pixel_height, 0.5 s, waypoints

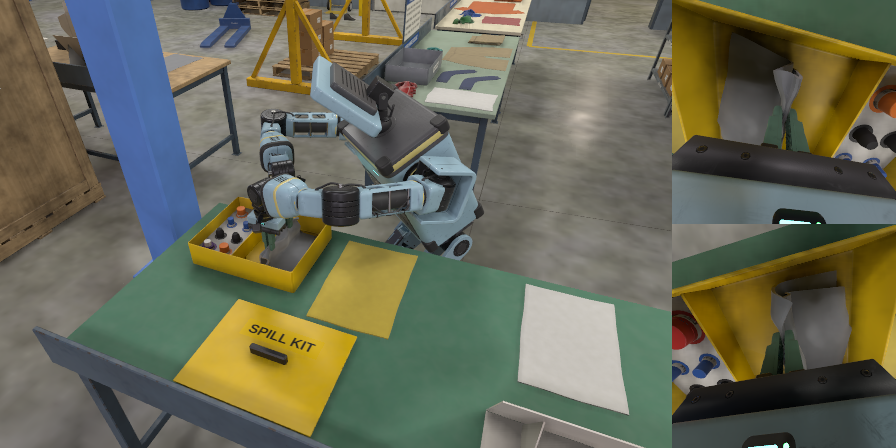R -177 908 1242, 1 100 0, 92 -1 -39, 5. L -227 908 1121, 0 100 0, -92 0 39, 7. Base. Camera 996, -1 59 81, 100 1 0

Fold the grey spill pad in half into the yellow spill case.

R279228053499499500499 L261250054499499500498 B500500500
